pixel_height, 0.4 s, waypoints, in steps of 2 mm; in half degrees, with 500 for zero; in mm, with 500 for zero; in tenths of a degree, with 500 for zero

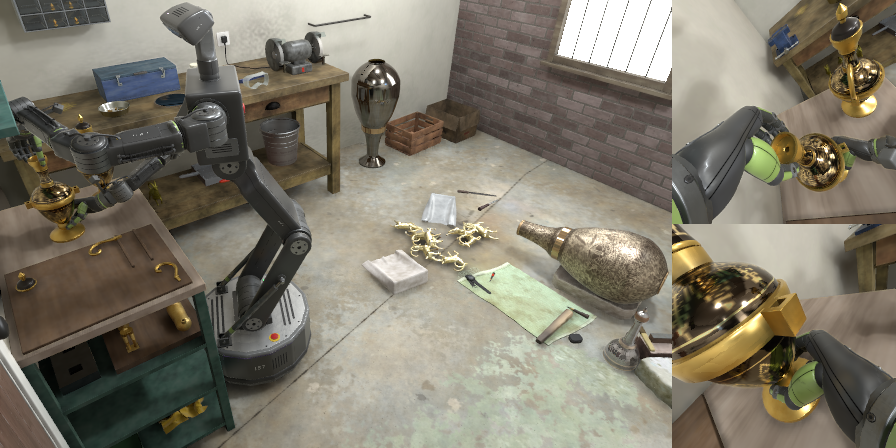R -965 944 1342, -49 45 -74, -83 0 55, 34, tips 15 20 124, 24 68 125, 7 69 125, -10 43 56, -22 42 51. L -962 689 1341, 0 100 0, 73 0 -68, 47, tips 16 -17 124, 22 -78 125, 4 -79 126, -12 -71 122, -27 -73 109. Base. Camera 1785, 0 58 82, 100 0 0

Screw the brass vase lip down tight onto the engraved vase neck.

R064224417501500499485t504543482i496477491m499480491r500500500l500500500 L037159548500572500485t501473494i499518497m501511498r500500500l500500500 B500500500
